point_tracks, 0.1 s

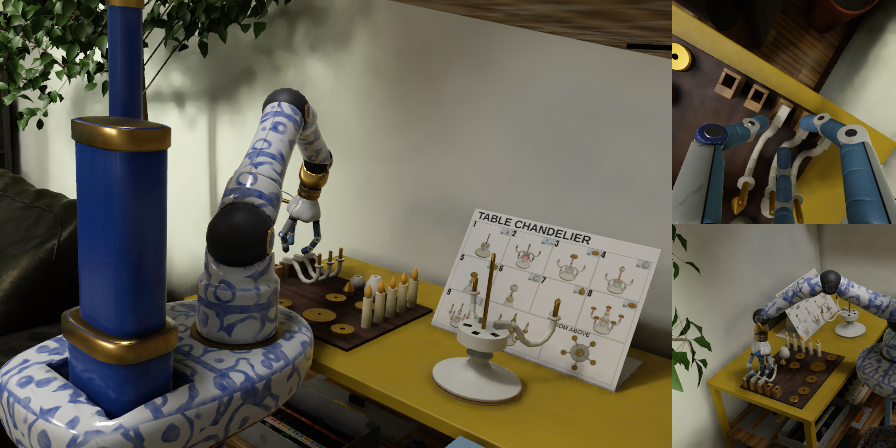R -112 58 1701, -26 88 40, 64 -15 75, 42, tips 0 -29 146, 25 15 147, -25 14 146. Base. Camera 582, 7 -97 -25
0: (304.3, 204.7, 1.654)
1: (285.2, 246.6, 1.678)
2: (301.2, 242.6, 1.725)
3: (0.000, -0.029, 0.146)
4: (0.025, 0.015, 0.147)
5: (-0.025, 0.014, 0.146)
base: (0.000, 0.000, 0.000)

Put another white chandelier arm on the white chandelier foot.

0: (304.4, 207.6, 1.655)
1: (285.3, 249.5, 1.680)
2: (301.2, 245.4, 1.726)
3: (0.000, -0.028, 0.146)
4: (0.025, 0.014, 0.147)
5: (-0.024, 0.014, 0.146)
